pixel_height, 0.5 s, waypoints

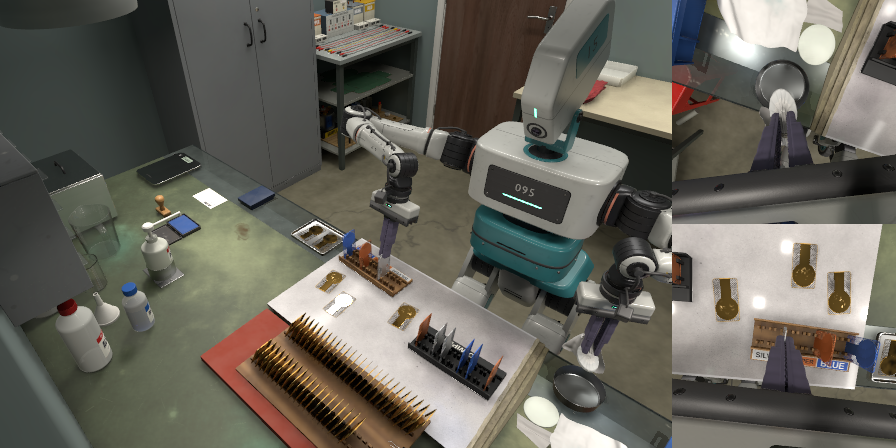R 112 831 965, -15 98 -14, -68 0 73, 1. L 534 835 638, 0 100 0, -96 0 27, 10. Base. Camera 942, -2 60 80, 100 3 0

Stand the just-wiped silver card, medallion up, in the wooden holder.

R384254102500500500499 L590346107500500500491 B500500500
